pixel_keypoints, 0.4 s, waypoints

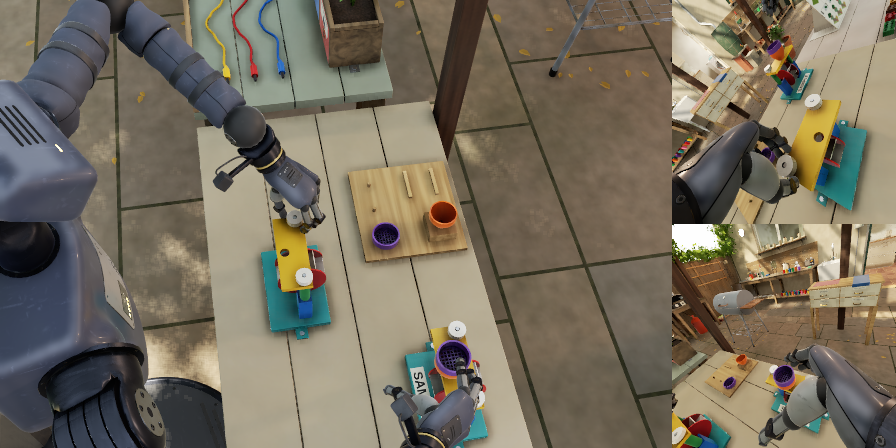R 138 235 1148, -27 -29 92, 94 -27 19, 96, tips 15 -12 123, 21 106 124, 4 106 125, -13 107 122, -28 104 102. L -78 -10 1438, -2 52 86, -87 -43 24, 35, tips 15 -21 125, 24 -72 126, 6 -72 125, -10 -40 66, -21 -39 60. Base. Camera 1403, 2 -52 -86

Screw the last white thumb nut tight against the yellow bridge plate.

R621792499554747500624713499 L457437501448492494470488506t500494500i500508500m500506500r500500500l500500499 B500500500
